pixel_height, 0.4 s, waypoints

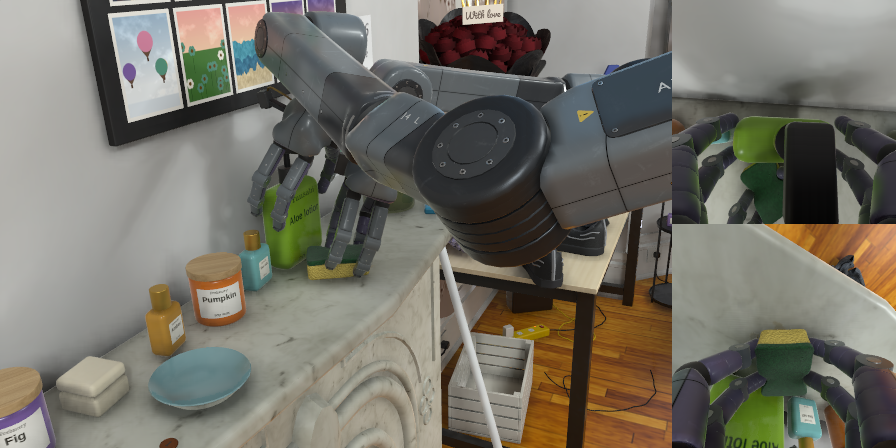R -13 390 907, -36 93 -1, 3 0 -100, 46, tips 22 -32 176, 22 33 176, -22 33 176, -22 -33 176. L -94 304 959, -32 89 32, 49 -14 86, 113, tips 22 69 176, 22 -63 176, -22 -66 176, -22 65 176. Camera 417, -2 35 94, 100 7 0

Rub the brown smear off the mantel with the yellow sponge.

R350250026500500500484t500505499i500494499m500495499r500505499 L290194113500500500485t500494500i500512501m500514501r500486501
